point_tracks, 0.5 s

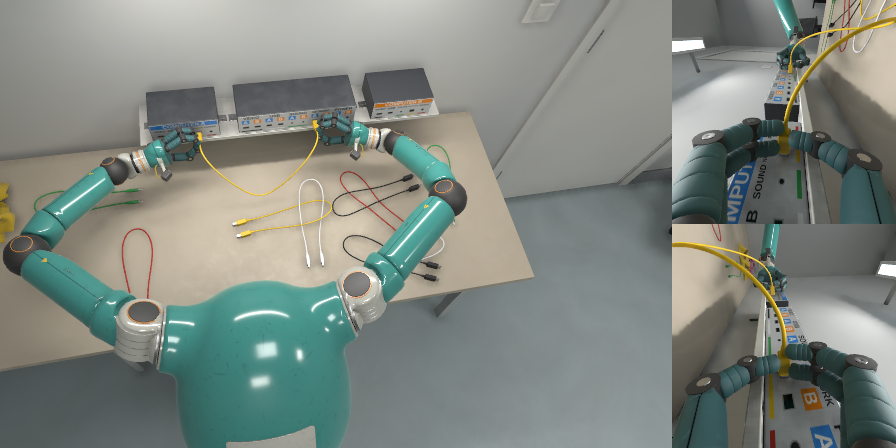R -55 -270 1424, -97 -16 -16, 21 -43 -88, 5, tips 0 -12 129, 12 9 131, -12 12 131. L -366 -226 1367, 90 -38 22, -5 42 91, 5, tips 0 13 130, 12 -8 131, -12 -11 131. Base. Camera 1347, 10 -45 -89
0: (356.6, 134.7, 1.443)
1: (314.4, 129.4, 1.435)
2: (316.0, 124.1, 1.413)
3: (0.000, -0.012, 0.129)
4: (0.012, 0.009, 0.131)
5: (-0.012, 0.012, 0.131)
10: (155.8, 154.9, 1.340)
11: (200.1, 141.7, 1.378)
12: (198.3, 136.5, 1.356)
13: (0.000, 0.013, 0.130)
14: (0.012, -0.008, 0.131)
15: (-0.012, -0.011, 0.131)
base: (0.000, 0.000, 0.000)

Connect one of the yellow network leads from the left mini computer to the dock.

0: (356.3, 132.5, 1.446)
1: (314.4, 126.4, 1.437)
2: (315.6, 122.1, 1.419)
3: (0.000, 0.012, 0.109)
4: (0.012, -0.012, 0.116)
5: (-0.012, -0.011, 0.116)
10: (155.4, 152.4, 1.343)
11: (199.4, 138.6, 1.380)
12: (197.9, 134.4, 1.361)
13: (0.000, -0.012, 0.110)
14: (0.012, 0.012, 0.116)
15: (-0.012, 0.011, 0.116)
